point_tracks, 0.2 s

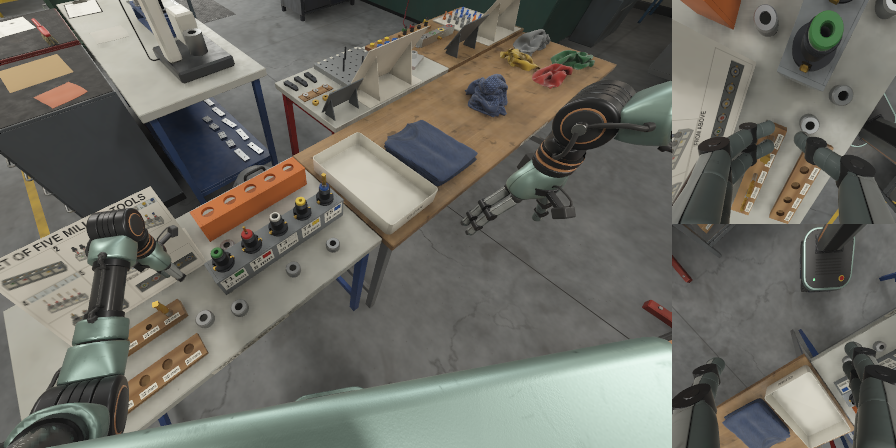R 337 -8 560, 0 57 82, -99 13 -9, 126, tips 0 -75 146, 12 74 147, -12 74 147. L -431 133 747, -1 54 84, 87 43 -26, 20, tips 0 19 145, 12 -18 147, -12 -18 146. Base. Camera 875, 0 -57 -82
0: (539.6, 176.3, 0.461)
1: (537.2, 214.3, 0.566)
2: (469.0, 223.6, 0.553)
3: (0.000, -0.075, 0.146)
4: (0.012, 0.074, 0.147)
5: (-0.012, 0.074, 0.147)
10: (148.5, 252.5, 0.646)
11: (178.7, 276.4, 0.742)
12: (167.9, 269.3, 0.753)
13: (0.000, 0.019, 0.145)
14: (0.012, -0.018, 0.147)
15: (-0.012, -0.018, 0.146)
base: (0.000, 0.000, 0.000)

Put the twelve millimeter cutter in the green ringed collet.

0: (539.5, 176.3, 0.461)
1: (537.2, 214.4, 0.566)
2: (468.9, 223.7, 0.553)
10: (127.1, 269.3, 0.639)
11: (160.2, 291.6, 0.734)
12: (149.7, 284.2, 0.744)
13: (0.000, 0.020, 0.145)
